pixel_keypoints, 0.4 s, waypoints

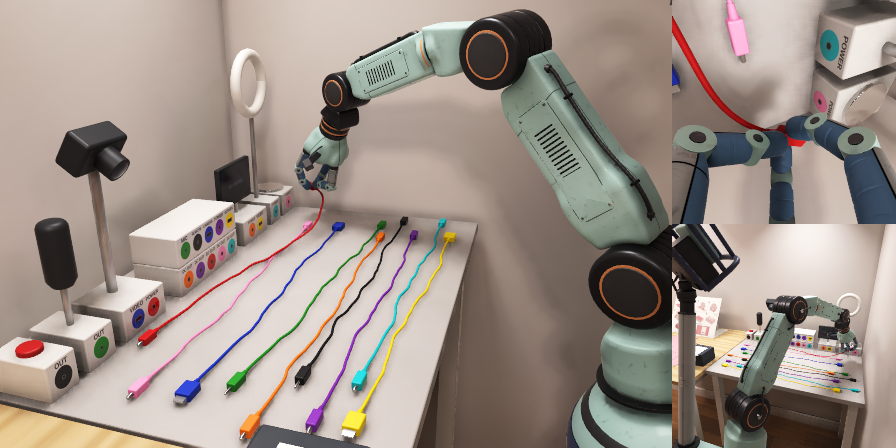R -48 -87 1292, -28 67 69, -51 -71 48, 4, tips 0 -6 133, 12 4 145, -12 4 145. Base. Camera 446, -2 -94 -35

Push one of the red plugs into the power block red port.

R500363493481434486476427481t500503499i482493489m517493490 B500500500
